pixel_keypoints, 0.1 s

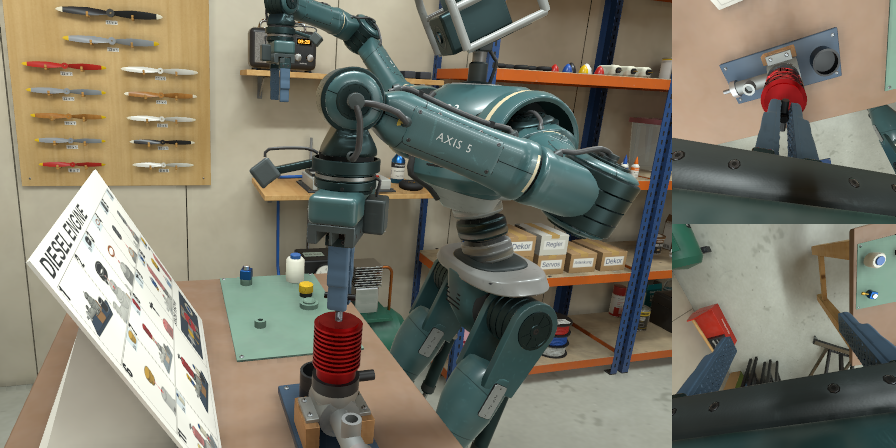R -135 -305 1248, -5 96 26, 29 26 -92, 110. L 4 78 572, -4 97 26, 23 -24 94, 9. Base. Camera 403, 5 -96 -26

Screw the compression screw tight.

R444228500 L508444502509600494495610509 B500500500
